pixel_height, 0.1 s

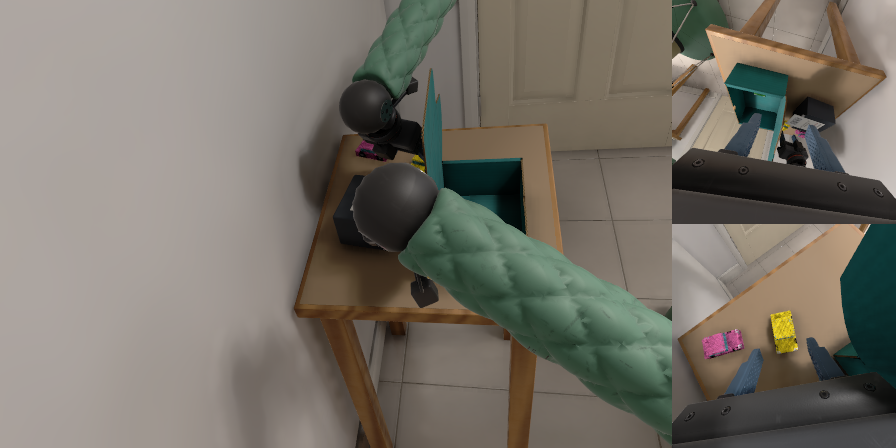R 7 682 864, 30 85 43, 82 0 -57, 62. L 6 548 512, 11 82 56, -98 0 19, 62. Camera 755, -14 69 70, 98 20 0

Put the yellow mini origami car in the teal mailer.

R410152069501501500500 L422234207500500501500
